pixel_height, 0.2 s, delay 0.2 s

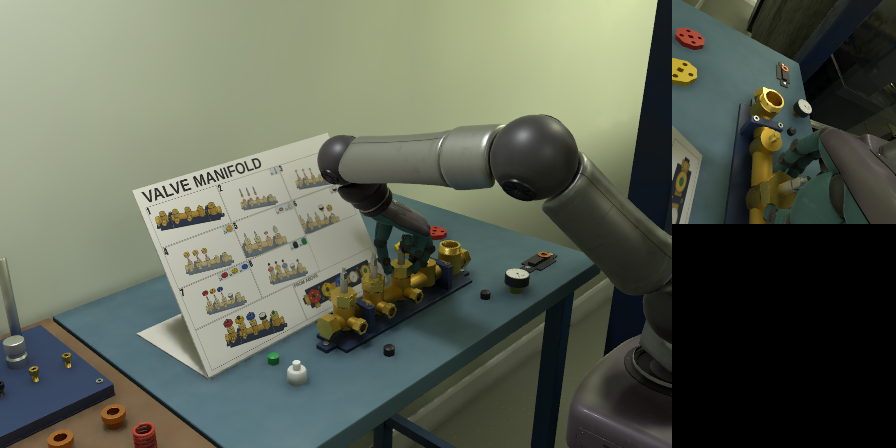R 106 547 1128, -1 100 1, 94 1 33, 29, tips 16 24 124, 24 68 125, 6 68 125, -11 43 56, -22 42 51. Base. Camera 632, 0 38 92, 100 1 0

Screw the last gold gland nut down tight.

R400264085498548499485t503520494i499490497m500490496r500500500l501500500 B500500500
